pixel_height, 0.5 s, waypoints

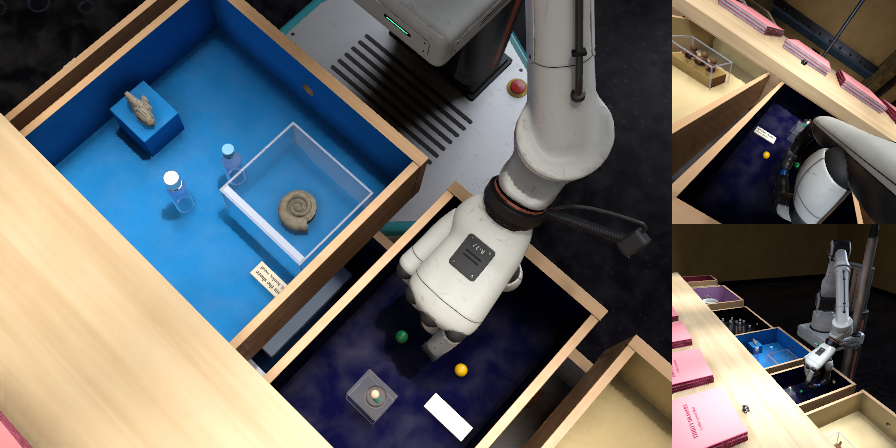R 151 917 190, 6 100 -5, -70 1 -72, 2, tips 25 49 155, 26 81 157, 9 63 92, -14 60 82, -31 58 75. Camera 960, 0 95 32, 100 0 0

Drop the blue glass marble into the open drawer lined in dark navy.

R457326008500500499498t500502499i501497498m500500501r500500500l501500501
